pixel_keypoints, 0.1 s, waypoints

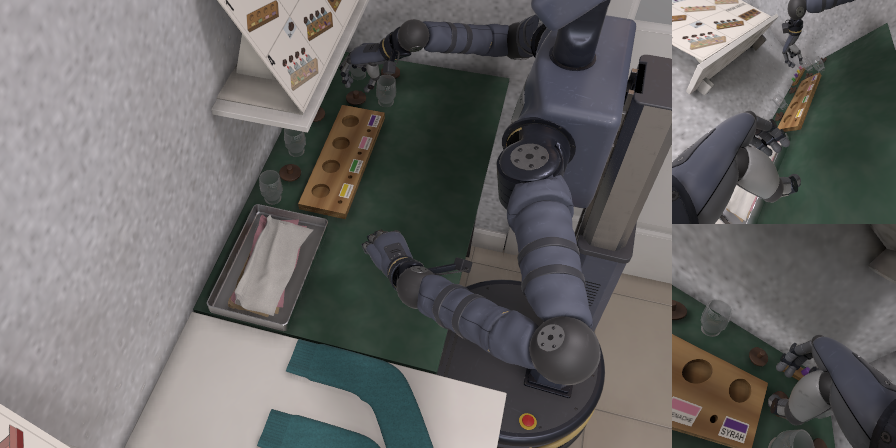R 57 -356 1843, -11 56 82, -92 -37 13, 34, tips 15 23 124, 24 72 125, 6 72 125, -10 40 66, -21 39 60. L 112 74 1477, -6 32 95, 31 91 -29, 40, tips 15 -19 124, 21 -74 125, 4 -74 126, -13 -75 122, -28 -77 110. Base. Camera 1372, -5 -61 -79

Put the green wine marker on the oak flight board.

R524230508529288507507277508t500498500i500501500m500501500r500500500l500501500 L562526500558570501549534499t500499500i500501500m500500500l500500500 B500500500
